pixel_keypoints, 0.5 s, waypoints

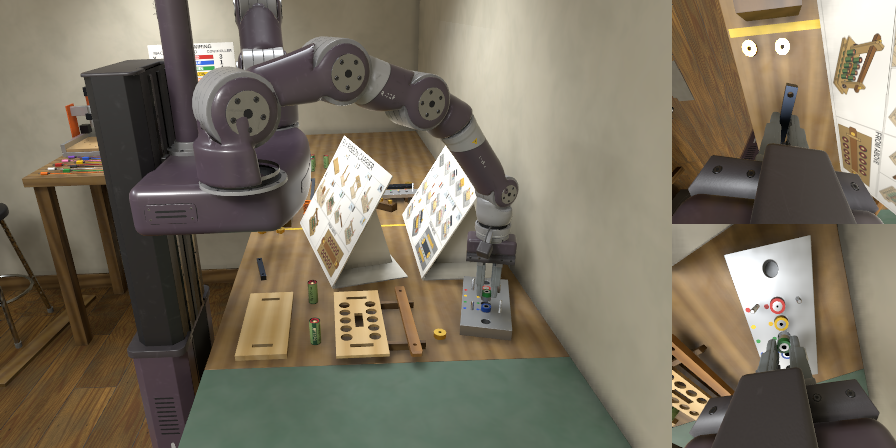R 319 138 1113, 3 92 39, 97 7 -24, 18. L -172 -36 1448, 3 92 38, 97 7 -25, 14. Base. Camera 1488, -3 -92 -39

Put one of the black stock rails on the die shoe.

R654521501641596500656599502 L434416500441480500432478499 B500500500
